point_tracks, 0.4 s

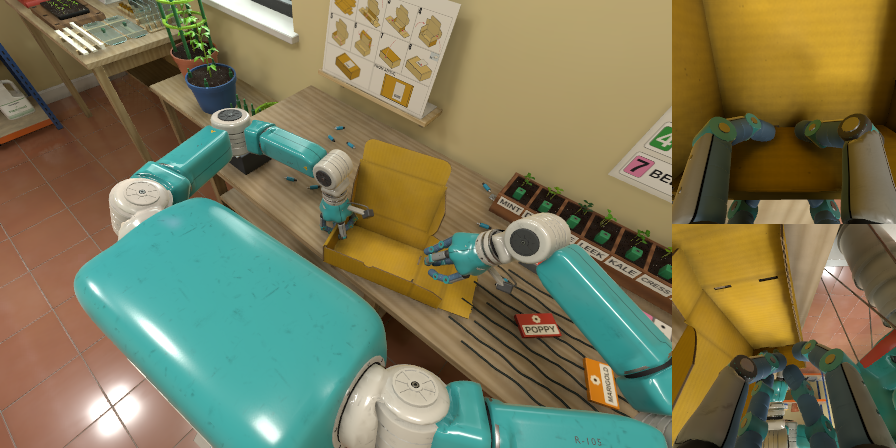R 200 78 668, -47 27 84, -88 -10 -46, 1, tips 0 -7 123, 19 0 126, 0 8 124, -23 0 132. L 5 17 884, 5 64 76, 30 72 -63, 15, tips 0 21 118, 19 0 118, 0 -7 117, -6 0 117. Base. Camera 733, 3 -61 -79
0: (482.5, 249.2, 0.567)
1: (436.3, 261.3, 0.673)
2: (428.7, 260.8, 0.663)
3: (0.000, -0.007, 0.123)
4: (0.019, 0.000, 0.126)
5: (0.000, 0.008, 0.124)
6: (-0.023, 0.000, 0.132)
10: (334.5, 198.3, 0.792)
11: (339.0, 234.2, 0.873)
12: (335.0, 224.8, 0.895)
13: (0.000, 0.021, 0.118)
14: (0.019, 0.000, 0.118)
15: (0.000, -0.007, 0.117)
16: (-0.006, 0.000, 0.117)
base: (0.000, 0.000, 0.000)

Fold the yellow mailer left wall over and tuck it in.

0: (482.4, 249.1, 0.567)
1: (436.1, 261.3, 0.672)
2: (428.8, 260.8, 0.663)
3: (0.000, -0.007, 0.124)
4: (0.007, 0.000, 0.123)
5: (0.000, 0.006, 0.124)
6: (-0.029, 0.000, 0.132)
10: (335.5, 189.2, 0.812)
11: (338.3, 223.8, 0.895)
12: (336.8, 218.5, 0.908)
13: (0.000, 0.018, 0.117)
14: (0.010, 0.003, 0.113)
15: (0.000, 0.005, 0.109)
16: (0.007, 0.003, 0.108)
